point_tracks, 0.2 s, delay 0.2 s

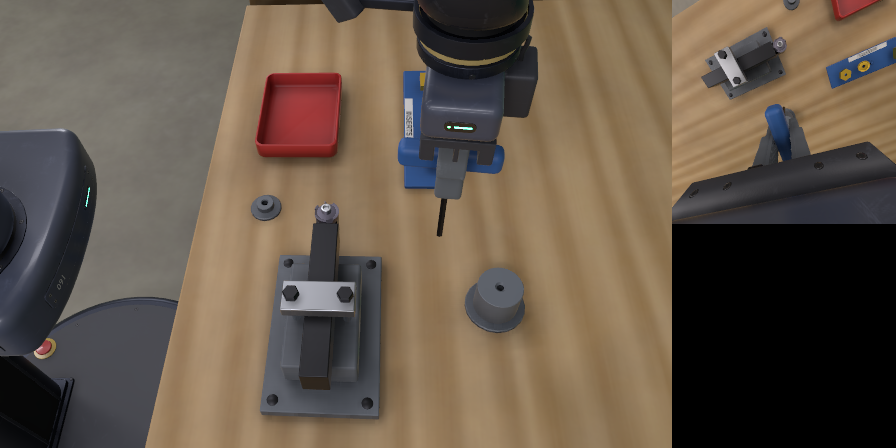R 90 -42 477, 6 58 82, 17 -81 56, 17. Base. Camera 559, -6 -57 -82
0: (466.3, 46.7, 0.379)
1: (447.6, 188.5, 0.466)
2: (450.7, 152.7, 0.487)
base: (0.000, 0.000, 0.000)

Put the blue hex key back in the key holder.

0: (522.4, 71.3, 0.378)
1: (483.9, 196.9, 0.472)
2: (504.3, 186.2, 0.477)
